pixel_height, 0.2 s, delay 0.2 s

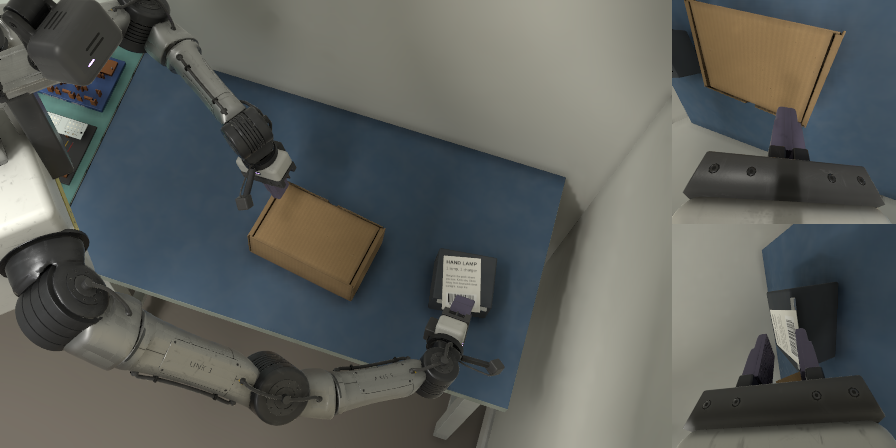R 311 1681 511, 41 40 82, -4 90 -43, 29. L -51 1616 738, 32 92 -20, -83 38 42, 0. Base. Camera 1780, 3 92 38, 100 -4 0

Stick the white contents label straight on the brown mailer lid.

R462318102498501499503 L278188164500500500500 B500500500
